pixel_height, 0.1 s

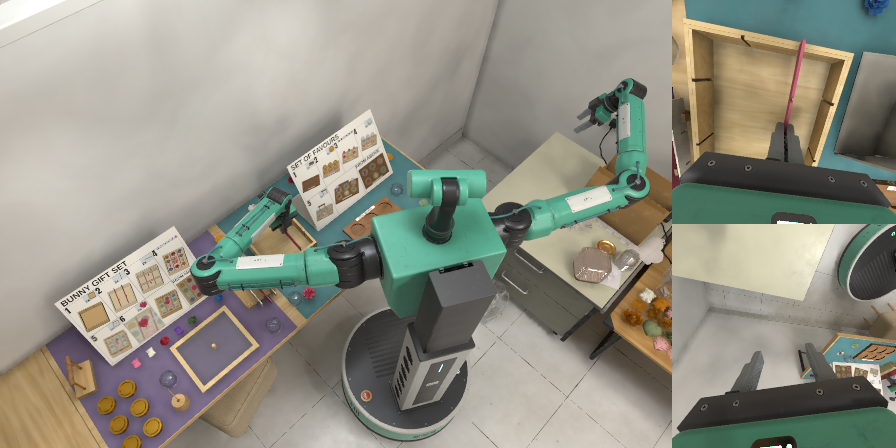R 872 1348 1291, -42 89 18, -40 0 -92, 62. L -235 1566 979, -4 100 4, 78 0 63, 2. Base. Camera 1630, -2 84 54, 100 2 0

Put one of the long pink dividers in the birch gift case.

R579122281500500500500 L283230058500500500498 B500500500
